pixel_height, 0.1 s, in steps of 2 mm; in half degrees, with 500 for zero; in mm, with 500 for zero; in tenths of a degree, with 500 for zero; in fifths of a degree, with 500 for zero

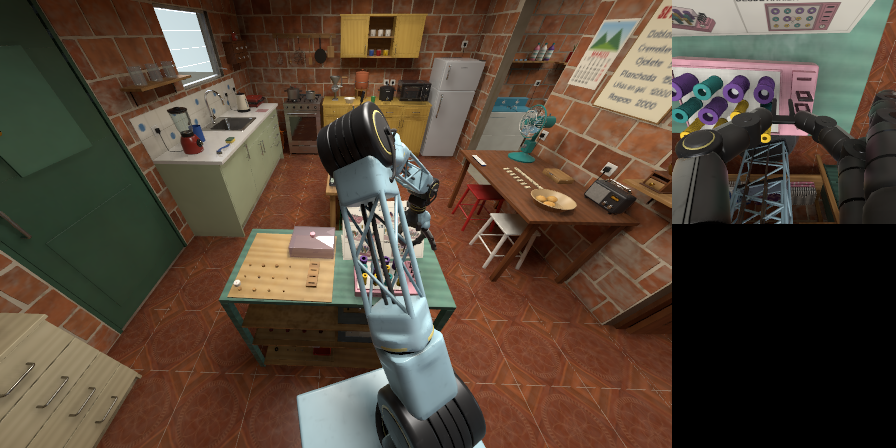R 316 691 688, 3 100 0, 100 -3 -4, 22, tips 0 -25 175, 30 102 174, 0 21 177, -30 100 175. Base. Head -15 41. Camera 1766, 0 65 76, 100 0 0

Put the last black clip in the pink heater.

R414242531500500500486t500516494i500506496m500476490r500500500 B500500500
